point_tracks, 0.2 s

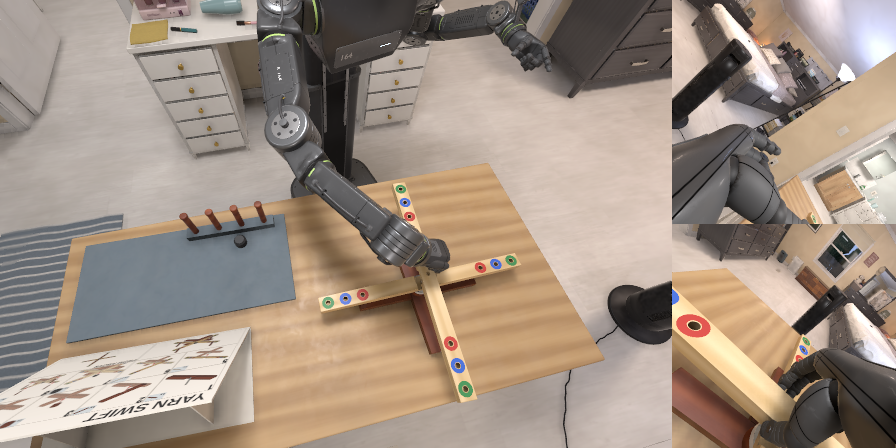R 196 83 696, 0 47 88, 98 -17 9, 26, tips 14 19 104, 20 58 106, 5 58 106, -9 36 47, -18 35 43. L 512 -426 811, -36 80 -48, -91 -41 0, 61, tips 13 11 103, 13 -89 104, 5 -37 62, -8 -34 56, -18 -33 50. Base. Camera 767, 1 -48 -88
0: (438.0, 236.6, 0.590)
1: (412.8, 261.8, 0.693)
2: (432.4, 258.0, 0.698)
3: (0.014, 0.019, 0.104)
4: (0.020, 0.058, 0.106)
5: (0.005, 0.058, 0.106)
6: (-0.009, 0.036, 0.047)
7: (-0.018, 0.035, 0.043)
10: (533.4, 36.7, 0.869)
11: (517.0, 53.7, 0.811)
12: (545.0, 66.5, 0.811)
13: (0.013, 0.011, 0.103)
14: (0.013, -0.089, 0.104)
15: (0.005, -0.037, 0.062)
16: (-0.008, -0.034, 0.056)
17: (-0.018, -0.033, 0.050)
base: (0.000, 0.000, 0.000)

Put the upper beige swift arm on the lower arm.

0: (437.8, 237.8, 0.594)
1: (416.0, 262.6, 0.698)
2: (429.4, 259.9, 0.701)
3: (0.015, 0.048, 0.093)
4: (0.019, 0.042, 0.101)
5: (0.004, 0.043, 0.099)
10: (533.2, 36.6, 0.869)
11: (516.8, 53.6, 0.811)
12: (544.8, 66.3, 0.811)
13: (0.013, 0.010, 0.103)
16: (-0.008, -0.034, 0.055)
17: (-0.018, -0.032, 0.050)
